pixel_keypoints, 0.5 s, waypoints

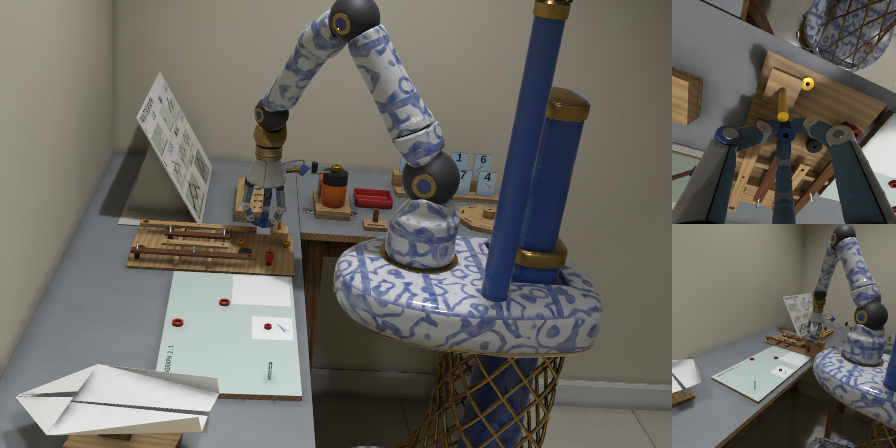R -165 -11 1950, -10 91 40, -7 40 -91, 16, tips 0 -14 146, 15 9 146, -14 8 146. Base. Camera 862, 10 -91 -40

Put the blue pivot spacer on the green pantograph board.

R434453407431530406428536413t500508496i489494495m510495495 B500500500
